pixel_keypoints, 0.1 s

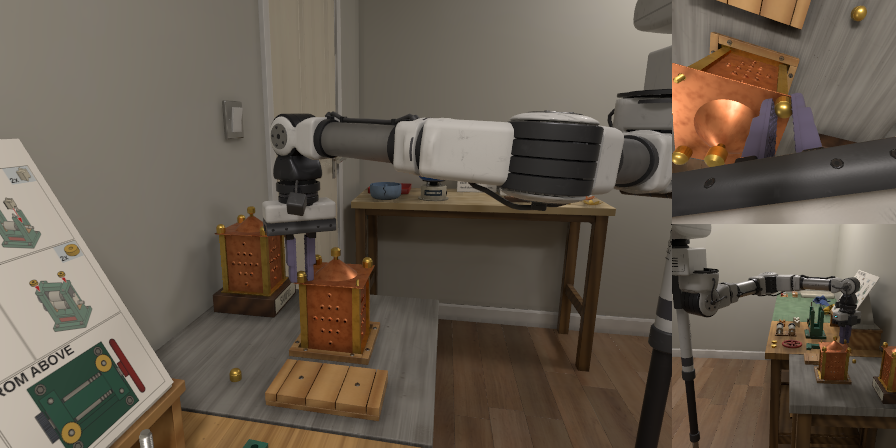R -58 81 731, 1 97 23, -96 8 -27, 16. Base. Camera 1188, -2 -97 -23

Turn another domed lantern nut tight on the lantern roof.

R462465500470572491459570510 B500500500
